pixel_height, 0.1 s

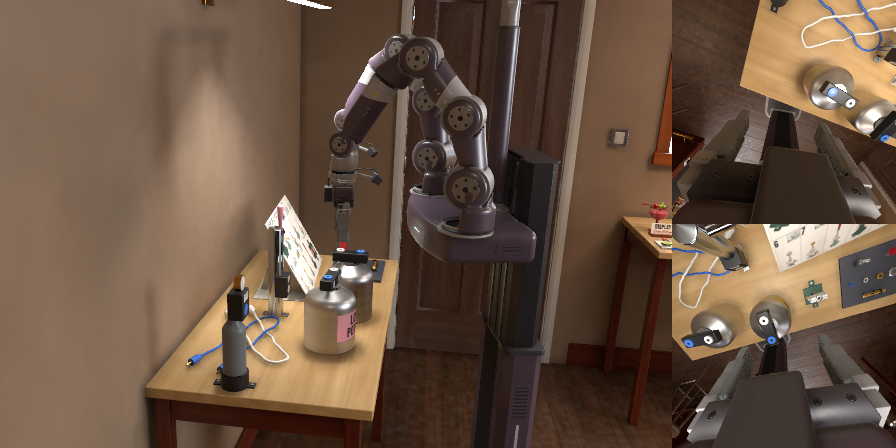R 42 468 1997, 0 100 0, 26 0 97, 94. L 26 472 1573, 0 100 0, -6 0 100, 94. Base. Camera 865, 1 28 96, 100 -3 0

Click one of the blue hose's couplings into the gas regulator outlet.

R344190396 L340230393 B543458522
